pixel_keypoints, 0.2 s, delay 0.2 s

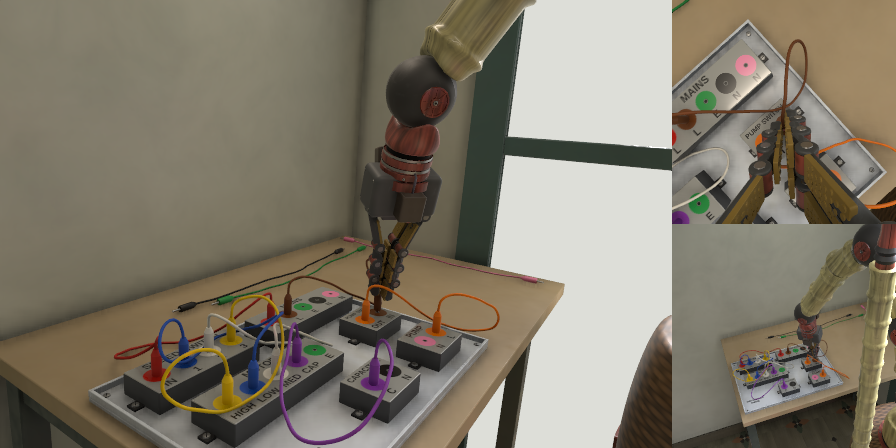R 64 84 708, -13 86 49, 96 -2 28, 2. Camera 316, 6 -97 -22

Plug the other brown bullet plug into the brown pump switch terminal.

R558479501537588502548586500
